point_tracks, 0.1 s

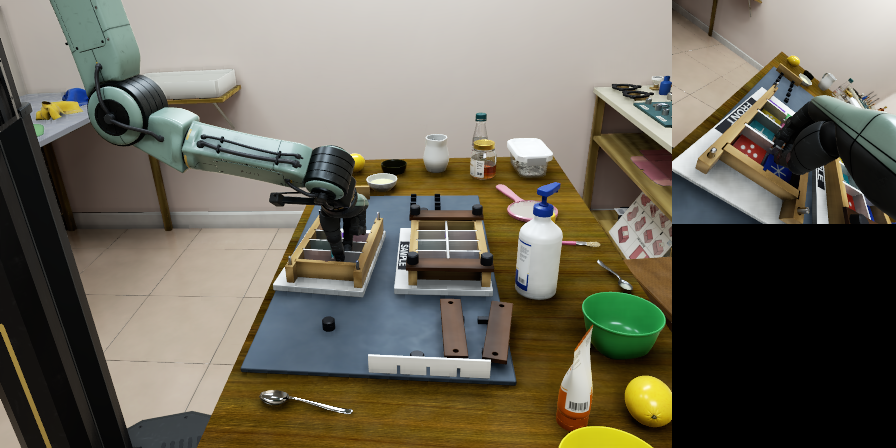R 9 54 1097, 7 86 51, 19 -51 84, 0, tips 19 46 148, 31 65 150, 8 64 150, -13 52 67. Base. Camera 577, -7 -90 -43
0: (335.8, 196.6, 1.036)
1: (338.8, 253.0, 1.088)
2: (340.6, 247.4, 1.105)
3: (0.019, 0.046, 0.148)
4: (0.031, 0.065, 0.150)
5: (0.008, 0.064, 0.150)
6: (-0.013, 0.052, 0.067)
base: (0.000, 0.000, 0.000)

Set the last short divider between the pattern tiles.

0: (335.8, 196.9, 1.036)
1: (338.9, 253.3, 1.088)
2: (340.8, 247.8, 1.105)
3: (0.019, 0.052, 0.146)
4: (0.030, 0.062, 0.148)
5: (0.008, 0.062, 0.148)
